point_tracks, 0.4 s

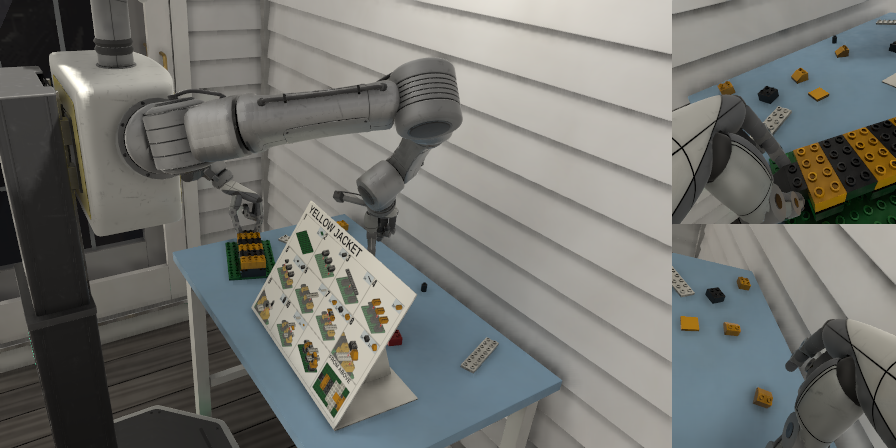R 92 52 1379, -6 89 46, 28 -43 86, 63, tips 10 -4 134, 16 103 136, 7 47 81, -11 44 71. L -248 16 1639, 5 100 4, -97 5 -23, 17, tips 15 -26 134, 16 -69 135, 7 -49 68, -11 -47 60. Base. Camera 1572, 6 -89 -46
0: (378.0, 199.4, 1.324)
1: (369.4, 253.0, 1.343)
2: (377.2, 237.1, 1.414)
3: (0.010, -0.004, 0.134)
4: (0.016, 0.103, 0.136)
5: (0.007, 0.047, 0.081)
6: (-0.011, 0.044, 0.071)
10: (245.7, 186.6, 1.634)
11: (241.4, 229.2, 1.635)
12: (254.4, 228.4, 1.643)
13: (0.015, -0.026, 0.134)
14: (0.016, -0.069, 0.135)
15: (0.007, -0.049, 0.068)
16: (-0.011, -0.047, 0.060)
base: (0.000, 0.000, 0.000)

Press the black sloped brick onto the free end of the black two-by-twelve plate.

0: (396.1, 212.8, 1.302)
1: (385.1, 263.7, 1.335)
2: (396.9, 253.1, 1.381)
3: (0.013, 0.011, 0.129)
4: (0.016, 0.086, 0.127)
6: (-0.011, 0.044, 0.070)
10: (245.7, 180.6, 1.624)
11: (240.7, 223.4, 1.626)
12: (254.7, 222.7, 1.635)
13: (0.014, -0.024, 0.134)
14: (0.016, -0.071, 0.136)
